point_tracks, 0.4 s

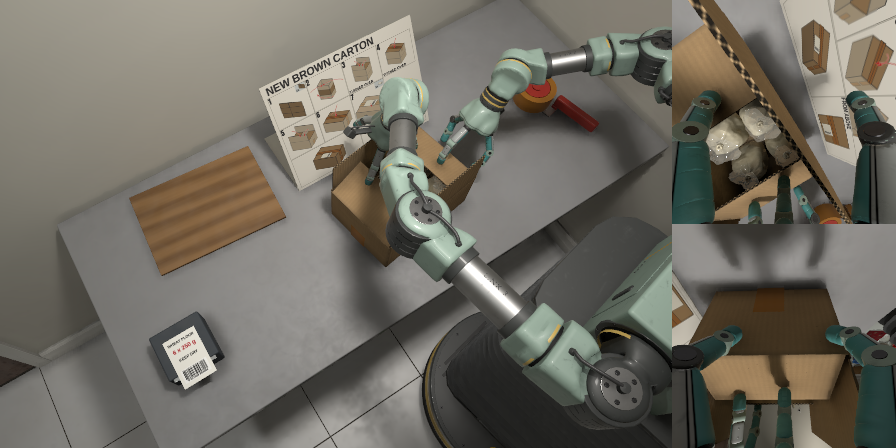R 287 -171 1291, -40 66 64, 24 75 -62, 103, tips 0 -60 147, 52 30 147, -51 30 147. L 104 -174 1245, -11 27 95, -64 -75 14, 142, tips 0 82 147, 72 -41 146, -72 -41 146. Base. Camera 1252, 0 -40 -92
0: (481.7, 113.5, 1.214)
1: (444.1, 136.0, 1.329)
2: (463.2, 169.8, 1.253)
3: (0.000, -0.060, 0.147)
4: (0.052, 0.030, 0.147)
5: (-0.051, 0.030, 0.147)
10: (390.1, 125.7, 1.131)
11: (356.8, 123.6, 1.257)
12: (402.2, 174.4, 1.234)
13: (0.000, 0.082, 0.147)
14: (0.072, -0.041, 0.146)
15: (-0.072, -0.041, 0.146)
base: (0.000, 0.000, 0.000)

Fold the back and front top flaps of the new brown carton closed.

0: (491.2, 93.0, 1.136)
1: (455.1, 115.3, 1.259)
2: (473.3, 153.1, 1.190)
5: (-0.051, 0.031, 0.147)
10: (393.3, 131.8, 1.159)
11: (360.4, 129.2, 1.285)
12: (404.8, 178.9, 1.262)
14: (0.071, -0.041, 0.147)
15: (-0.071, -0.041, 0.147)
base: (0.000, 0.000, 0.001)
